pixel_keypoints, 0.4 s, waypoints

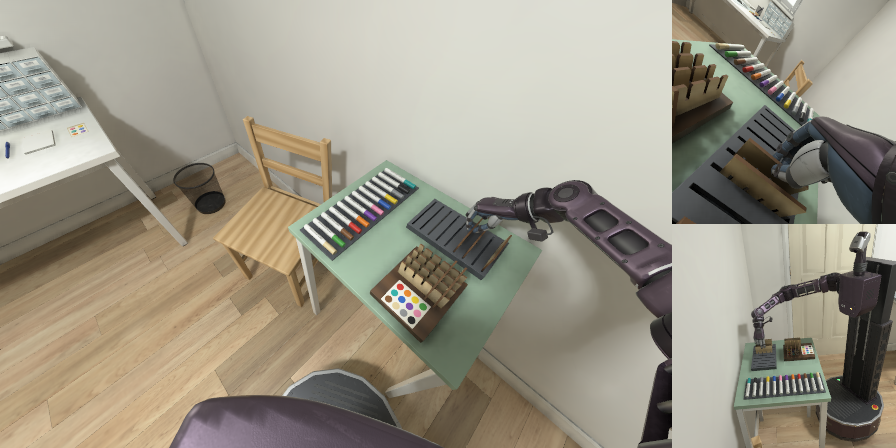R 357 10 624, -7 60 80, -69 -61 39, 0, tips 12 33 104, 20 45 105, 5 45 105, -9 34 53, -18 33 48. Base. Camera 569, 0 -61 -79

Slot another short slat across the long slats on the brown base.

R666456495641508493631499498t502513495i499494498m499493497r500500496l500500496 B500500500
